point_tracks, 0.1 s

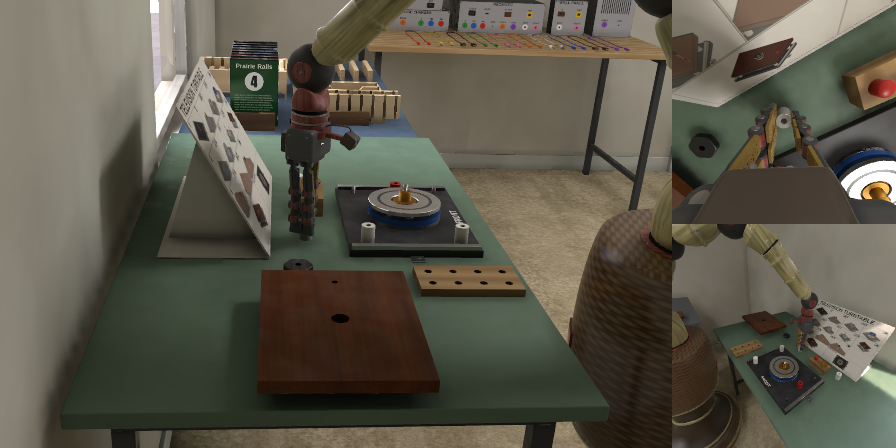R -55 -7 1419, -5 92 38, 37 -34 86, 21. Base. Camera 577, 4 -92 -38
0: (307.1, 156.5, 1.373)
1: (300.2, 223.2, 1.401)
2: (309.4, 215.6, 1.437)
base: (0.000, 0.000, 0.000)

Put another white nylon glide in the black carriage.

0: (309.0, 143.0, 1.370)
1: (303.0, 209.4, 1.402)
2: (310.3, 203.6, 1.430)
